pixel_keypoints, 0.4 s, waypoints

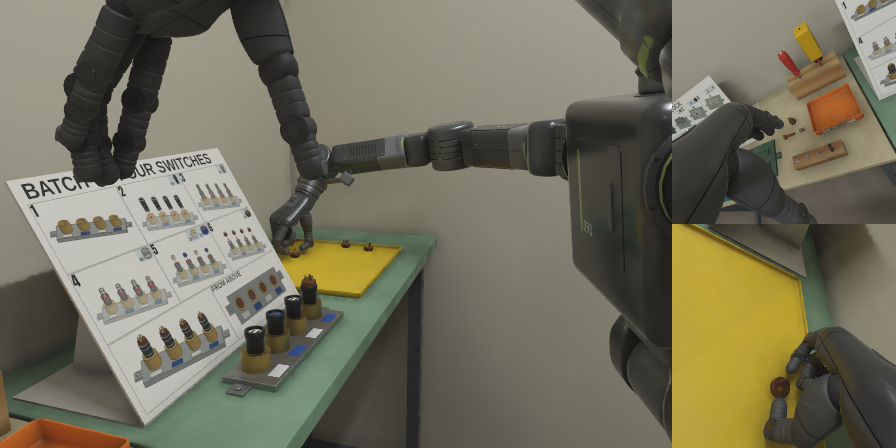R -93 69 1213, 2 98 22, -71 17 -69, 18, tips 17 24 107, 17 70 107, 6 44 74, -10 40 66, -22 39 59. L -73 -38 315, 2 97 22, 99 1 -13, 96, tips 15 12 123, 21 -106 124, 4 -106 125, -13 -107 122, -28 -104 102. Base. Camera 343, -2 -98 -22

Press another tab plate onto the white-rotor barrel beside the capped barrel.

R456467500463544498452548502t500506500i500495501m500500500r500501498l500500500 L359104498 B500500500
